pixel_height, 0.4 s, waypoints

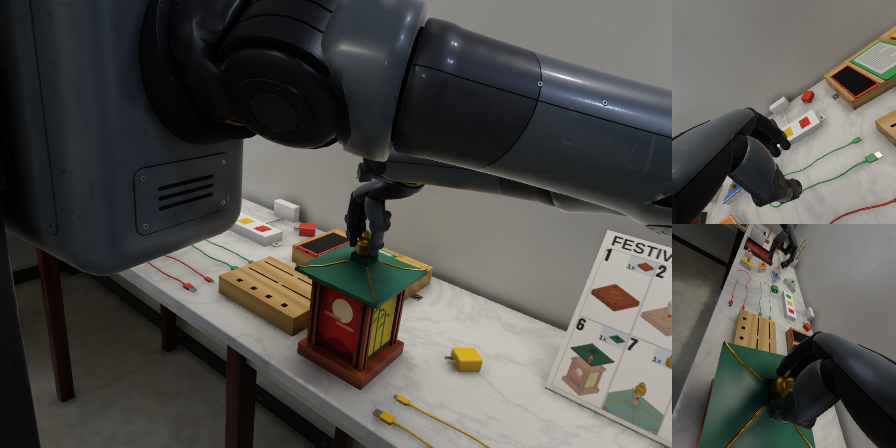R 81 314 726, 1 100 -1, -40 2 92, 34, tips 17 21 123, 26 72 125, 6 72 125, -13 41 66. L -287 329 1065, 0 100 -1, -54 -1 -84, 42, tips 16 -17 124, 26 -76 124, 6 -76 124, -13 -40 67. Base. Camera 537, 4 36 93, 99 -10 0

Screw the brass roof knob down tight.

R365242224500417502499t500501500i500500500m500500500r500500500 L197174208500500500501t500500500i500500500m500499500r500500500
